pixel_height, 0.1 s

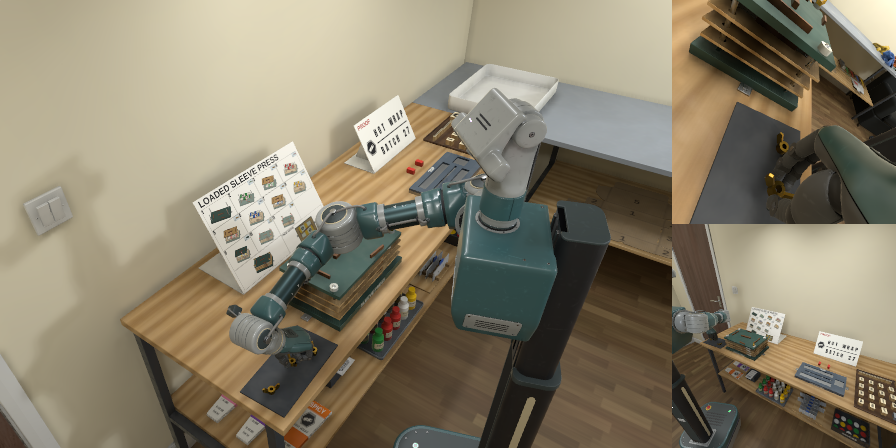R -110 1020 775, 0 100 0, 73 0 68, 11, tips 15 32 125, 23 59 126, 6 57 125, -10 41 65, -21 40 59. Base. Camera 1062, 0 61 79, 100 0 0

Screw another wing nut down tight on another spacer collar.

R298342079500503500489t500510497i499496498m500495498r500500497l500500498 B500500500
